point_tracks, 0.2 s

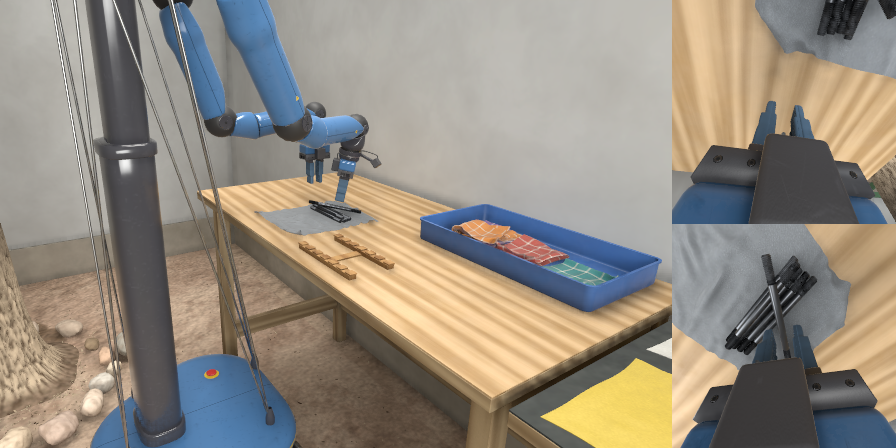R 14 -89 1560, -21 92 33, 5 -32 95, 26. L -74 -155 1702, -2 94 33, -84 16 -52, 23. Base. Camera 478, 1 -95 -32
0: (347.5, 158.5, 1.521)
1: (339.0, 197.0, 1.538)
2: (339.7, 193.1, 1.582)
10: (313.7, 143.6, 1.662)
11: (308.2, 178.9, 1.691)
12: (319.0, 177.4, 1.713)
base: (0.000, 0.000, 0.000)

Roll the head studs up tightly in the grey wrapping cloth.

0: (347.1, 160.5, 1.523)
1: (338.6, 198.9, 1.541)
2: (339.3, 194.9, 1.584)
10: (313.7, 143.6, 1.662)
11: (308.2, 178.9, 1.690)
12: (319.0, 177.5, 1.713)
